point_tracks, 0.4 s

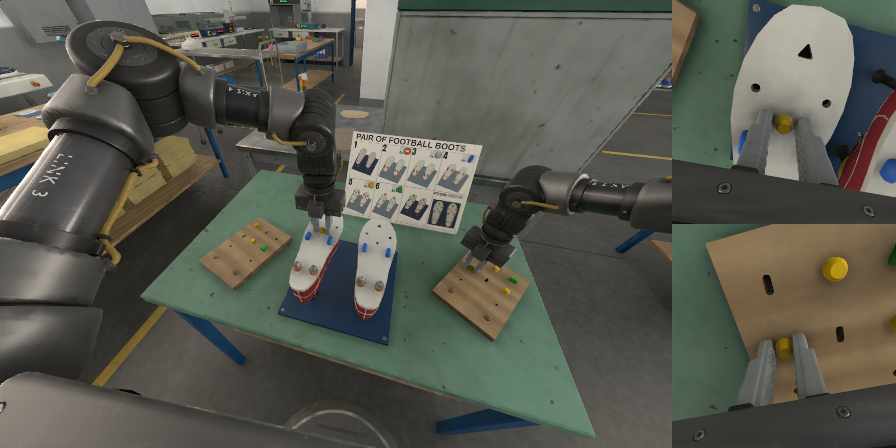R 404 126 667, 0 71 71, 65 54 -54, 18. L -36 11 595, 0 71 71, 96 18 -19, 23. Base. Camera 592, 0 -71 -71
0: (490.4, 238.9, 0.583)
1: (464.6, 261.4, 0.677)
2: (477.0, 269.5, 0.657)
10: (319.0, 190.7, 0.510)
11: (329.2, 228.7, 0.591)
12: (313.8, 225.7, 0.599)
base: (0.000, 0.000, 0.000)

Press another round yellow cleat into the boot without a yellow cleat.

0: (491.2, 238.0, 0.580)
1: (468.0, 262.6, 0.670)
2: (474.6, 266.9, 0.659)
10: (318.9, 189.2, 0.507)
11: (329.7, 227.7, 0.588)
12: (313.3, 224.5, 0.596)
